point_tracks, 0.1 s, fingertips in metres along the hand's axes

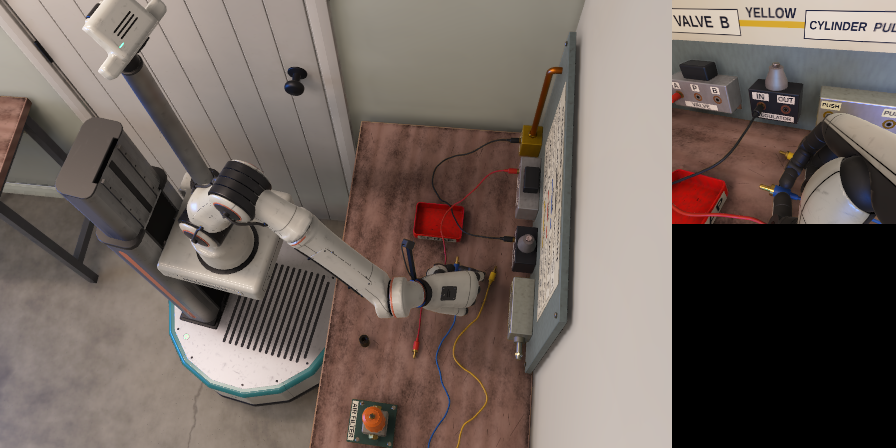R 302 113 1773, 18 -18 97, 98 14 -15, 0, tips 24 51 155, 26 78 156, 9 61 96, -14 57 85, -30 57 77. Base. Camera 1739, -11 -39 -92
0: (455.4, 280.8, 1.657)
1: (452.1, 267.7, 1.775)
2: (460.2, 268.9, 1.772)
3 thumb: (0.024, 0.051, 0.155)
4 index: (0.026, 0.078, 0.156)
5 middle: (0.009, 0.061, 0.096)
6 ring: (-0.014, 0.057, 0.085)
7 little: (-0.030, 0.057, 0.077)
base: (0.000, 0.000, 0.000)

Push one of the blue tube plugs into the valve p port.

0: (458.3, 275.7, 1.641)
1: (452.7, 259.0, 1.757)
2: (460.7, 261.0, 1.756)
3 thumb: (0.027, 0.071, 0.145)
4 index: (0.030, 0.060, 0.146)
5 middle: (0.009, 0.061, 0.092)
6 ring: (-0.014, 0.058, 0.082)
7 little: (-0.030, 0.058, 0.075)
